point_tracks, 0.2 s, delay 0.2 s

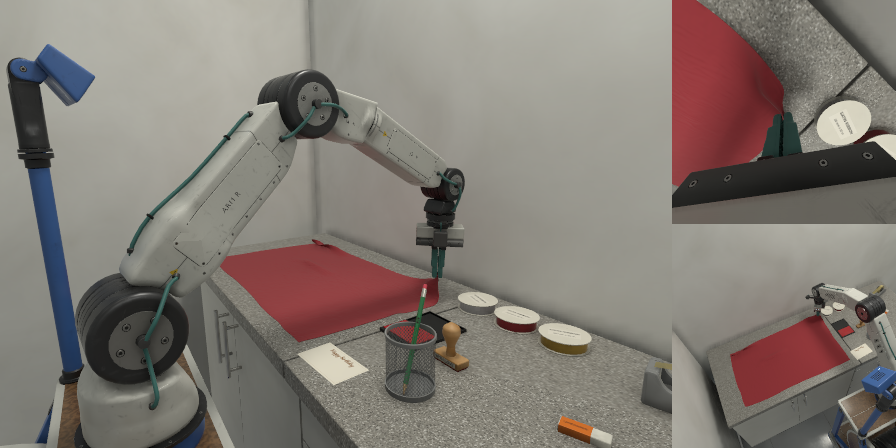R 254 121 1022, 0 98 21, 98 4 -17, 2. Camera 402, -3 -98 -20
0: (438.8, 224.5, 0.997)
1: (431.7, 271.0, 1.024)
2: (440.6, 271.5, 1.020)

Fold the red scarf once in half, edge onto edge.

0: (411.8, 201.6, 0.962)
1: (406.1, 250.7, 0.986)
2: (414.1, 250.5, 0.988)
